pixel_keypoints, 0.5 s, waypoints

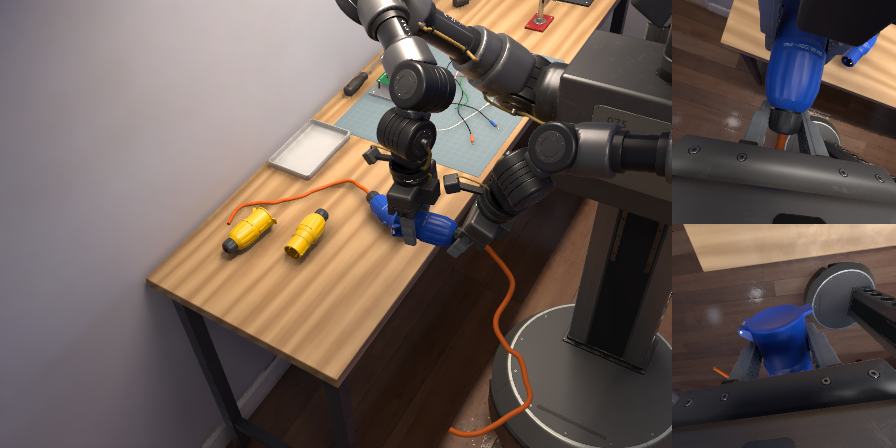R 146 6 1273, 16 72 68, 46 -66 59, 52. L 217 32 1245, -33 48 81, 46 -67 58, 33. Camera 1191, -10 -69 -71

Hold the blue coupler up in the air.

R574426500567534490591472509 L656473499624519492619531507
